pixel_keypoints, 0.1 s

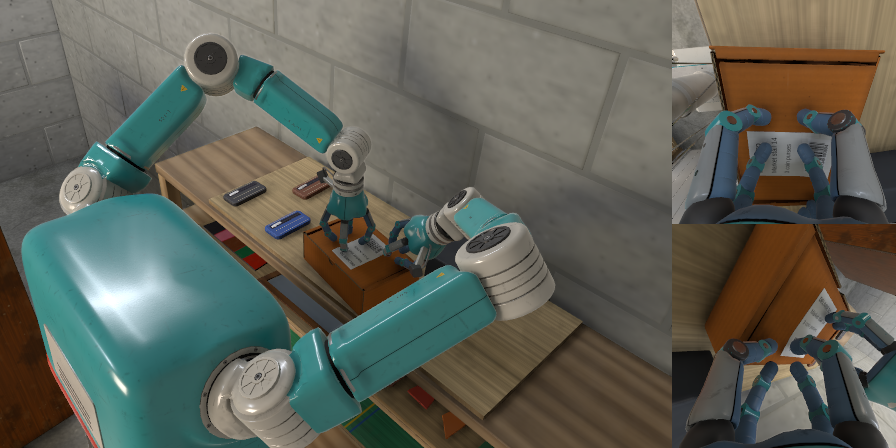R 120 53 1160, -50 33 80, -27 -94 21, 23, tips 0 -18 123, 18 0 123, 0 18 123, -18 0 123. L 23 28 1219, -1 77 64, 17 -63 76, 42, tips 0 27 123, 27 0 123, 0 -28 123, -30 0 124. Base. Camera 853, 3 -80 -60

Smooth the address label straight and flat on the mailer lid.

R597515506562560506556529506t500500500i500500500m500500499r500500500 L511454505511507507507538503t500500500i500500500m500495501r502500501
